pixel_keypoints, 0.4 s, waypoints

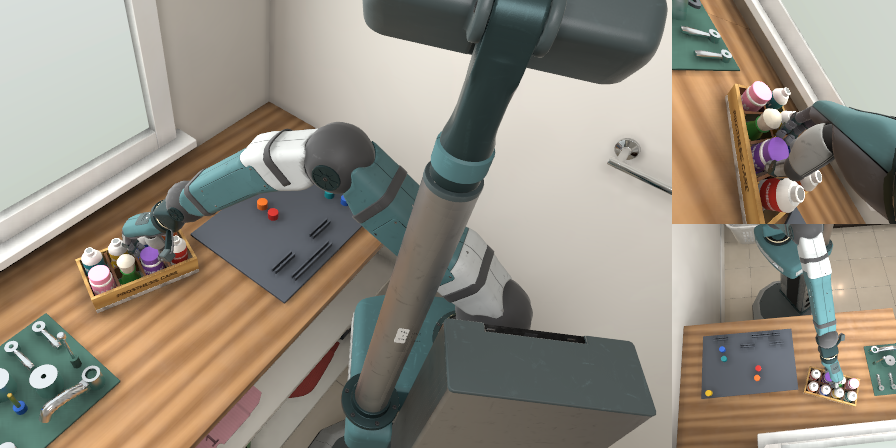R -397 61 1125, -8 59 80, -95 -28 11, 37, tips 15 21 125, 24 73 125, 6 73 125. Base. Camera 1013, 11 -66 -75

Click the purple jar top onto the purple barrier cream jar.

R302492501322546502306538500t501511498i500496499m500496499 B500500500
